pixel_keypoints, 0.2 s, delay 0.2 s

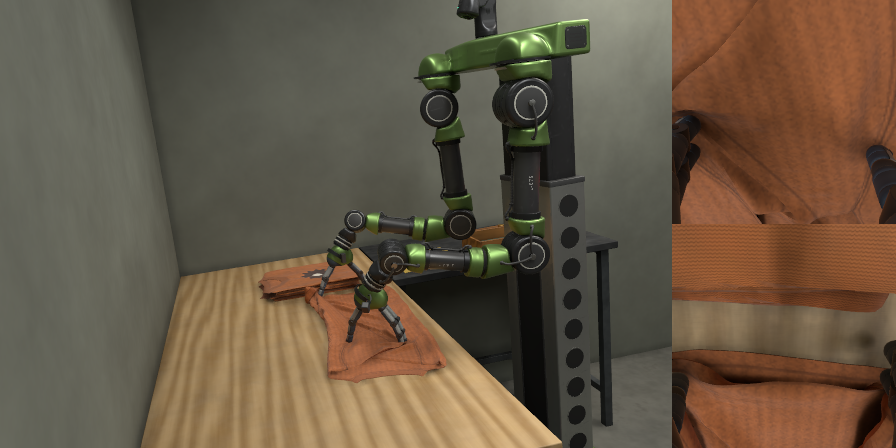R 26 221 2009, 12 97 19, 94 -17 29, 126, tips 0 -84 141, 12 83 143, -12 82 143. L 106 305 1578, 13 97 20, -94 5 34, 126, tips 0 75 145, 12 -73 147, -12 -74 146. Base. Camera 646, -12 -97 -20

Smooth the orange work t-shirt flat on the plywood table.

R502535498485592499525579498t500500500i500500499m500500500 L534606500513668500565670500t500499500i500501500m500500500 B500500500
